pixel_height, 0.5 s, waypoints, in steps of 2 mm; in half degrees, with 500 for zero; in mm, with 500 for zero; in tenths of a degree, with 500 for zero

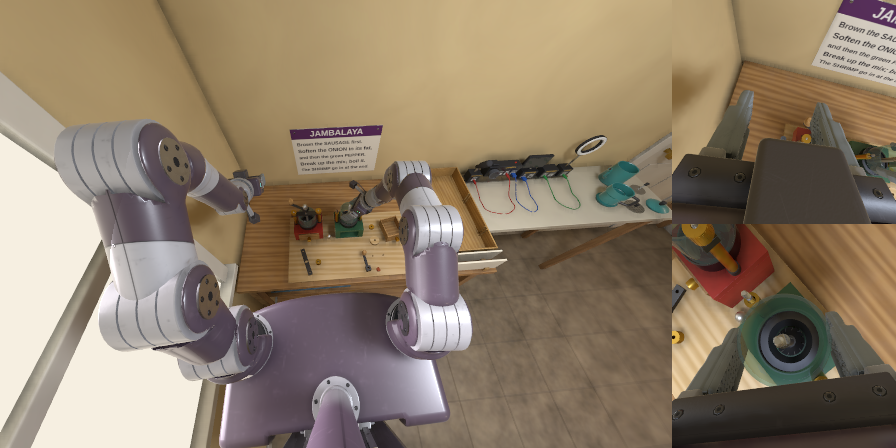R 57 814 570, -50 83 25, 44 0 90, 79. L -273 542 499, -13 57 81, 99 0 15, 60. Base. Camera 1838, 0 85 52, 100 0 0

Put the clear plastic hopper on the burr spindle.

R348212503500500500496 L251179648 B500500500
